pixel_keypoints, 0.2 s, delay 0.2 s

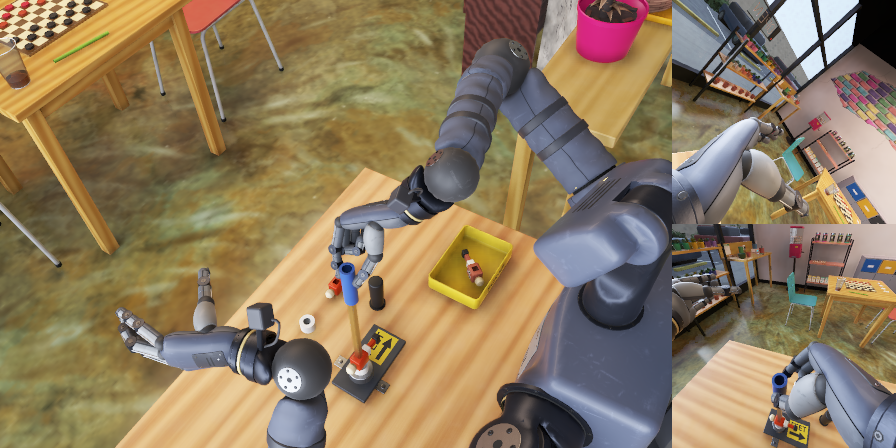R 18 75 935, -22 91 35, -81 -37 45, 8, tips 15 29 124, 16 60 125, 6 45 63, -11 43 56, -22 42 51. L -231 98 842, -50 -60 63, 85 -46 25, 96, tips 15 12 123, 21 -106 124, 4 -106 125, -13 -107 122, -28 -104 102. Camera 1082, -10 -64 -76

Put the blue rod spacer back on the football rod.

R530471509517584510506575506t502520494i503483493m500500500r500500500l500500500 L362703499
